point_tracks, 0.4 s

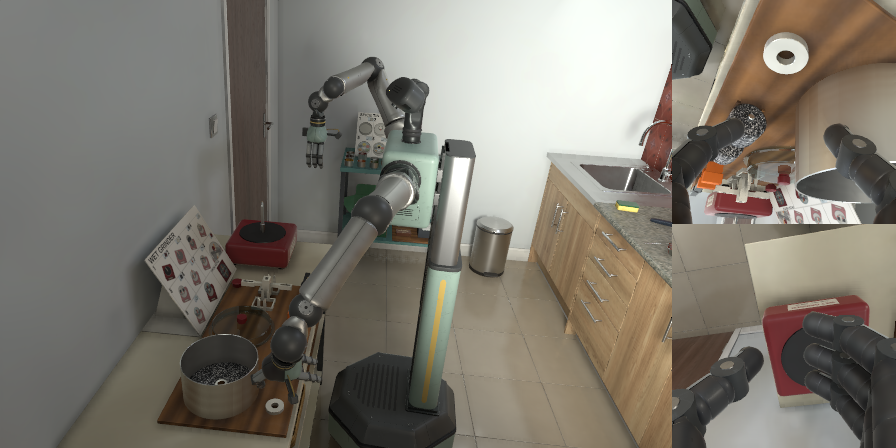R -76 -242 1946, -5 90 43, -16 42 -89, 27, tips 0 -23 145, 23 21 147, 0 21 147, -23 21 147. L -148 389 1240, -21 58 79, -94 11 -33, 54, tips 0 37 145, 23 -102 129, 0 -35 147, -23 -102 129. Base. Camera 1016, 5 -90 -43
0: (316.5, 130.8, 1.894)
1: (316.7, 159.2, 1.967)
2: (314.3, 162.9, 1.925)
3: (0.000, -0.023, 0.145)
4: (0.023, 0.021, 0.147)
5: (0.000, 0.021, 0.147)
6: (-0.023, 0.021, 0.147)
10: (281.4, 361.8, 1.145)
11: (260.9, 382.5, 1.228)
12: (290.0, 376.2, 1.252)
13: (0.000, 0.037, 0.145)
14: (0.023, -0.102, 0.129)
15: (0.000, -0.035, 0.147)
16: (-0.023, -0.102, 0.129)
base: (0.000, 0.000, 0.000)

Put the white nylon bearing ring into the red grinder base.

0: (316.7, 130.8, 1.895)
1: (316.9, 159.1, 1.968)
2: (314.5, 162.8, 1.925)
3: (0.000, -0.023, 0.144)
4: (0.023, 0.021, 0.146)
5: (0.000, 0.021, 0.146)
6: (-0.023, 0.021, 0.146)
10: (280.7, 379.8, 1.169)
11: (260.3, 399.2, 1.251)
12: (289.0, 392.7, 1.276)
